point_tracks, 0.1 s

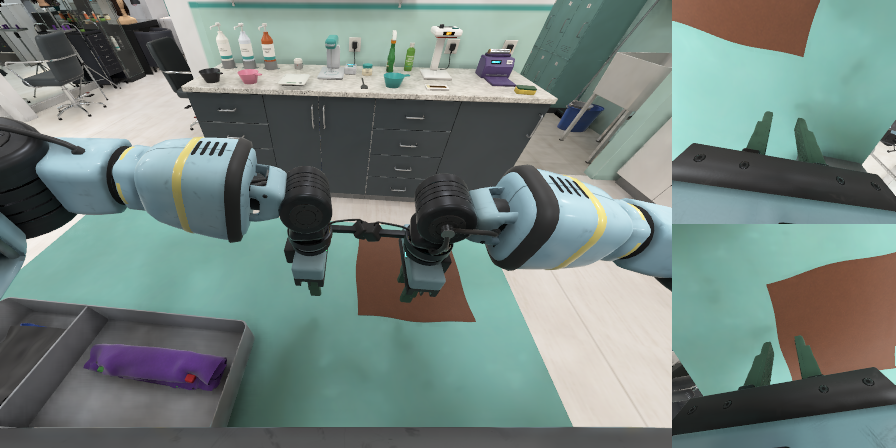R 134 123 466, -3 69 72, 7 -72 69, 31. L -38 113 477, 2 71 71, -7 71 -70, 32. Base. Head 0 46. Camera 1349, 0 -70 -72
0: (422.2, 248.7, 0.379)
1: (405.8, 298.6, 0.448)
2: (402.4, 275.0, 0.483)
10: (310.6, 240.5, 0.392)
11: (314.3, 291.8, 0.459)
12: (317.5, 268.9, 0.495)
base: (0.000, 0.000, 0.000)
head: (-0.001, 0.801)

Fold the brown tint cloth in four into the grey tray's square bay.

0: (438.7, 239.9, 0.400)
1: (421.7, 288.9, 0.470)
2: (417.3, 267.0, 0.505)
10: (325.4, 232.9, 0.413)
11: (326.3, 282.6, 0.480)
12: (328.5, 261.3, 0.517)
